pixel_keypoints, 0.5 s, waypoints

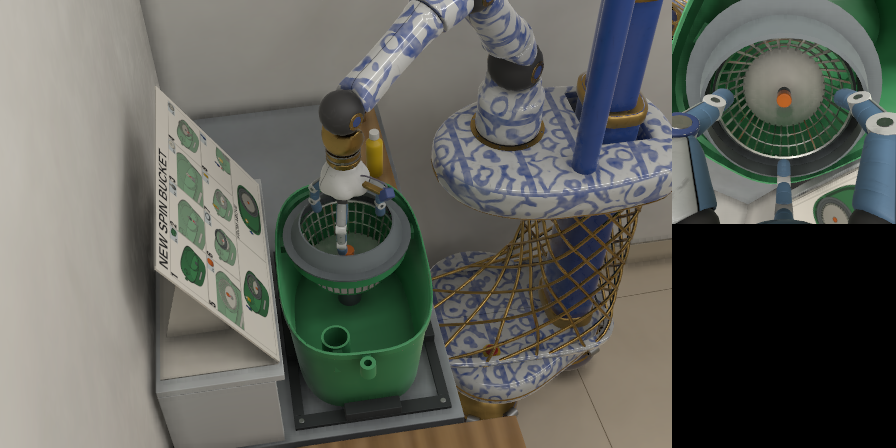R 19 -5 1619, 4 70 72, -92 31 -25, 117, tips 0 -67 147, 58 33 146, -58 33 146. Base. Camera 1386, -4 -69 -72

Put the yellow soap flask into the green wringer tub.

R514345502538406502493438501t500514500i481490500m519490500 B501500501
